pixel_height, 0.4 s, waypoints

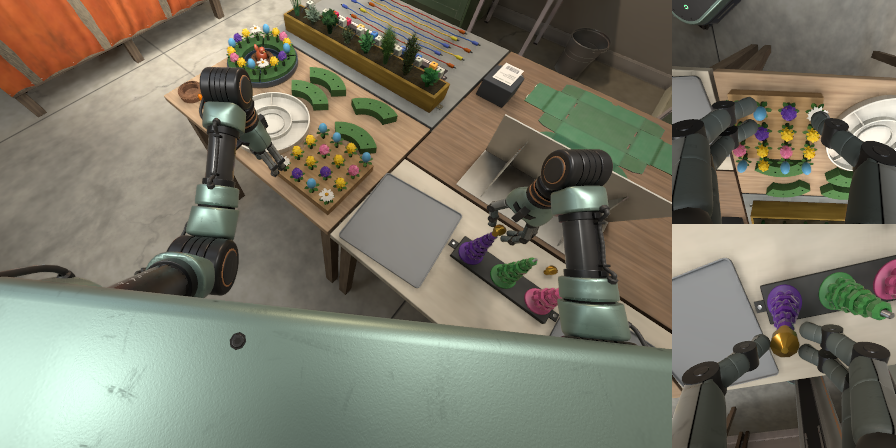R 401 625 291, 0 100 0, 63 0 -78, 26, tips 0 -22 146, 12 22 146, -12 21 146. L -177 586 462, 8 99 8, -74 1 67, 50, tips 0 34 146, 12 -33 147, -12 -33 147. Base. Camera 815, 0 90 44, 100 0 0

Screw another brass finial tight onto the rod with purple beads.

R500228190500393500503t500498499i500500500m500501500 L266161229501500501501t500500500i500500500m500500500 B500500501
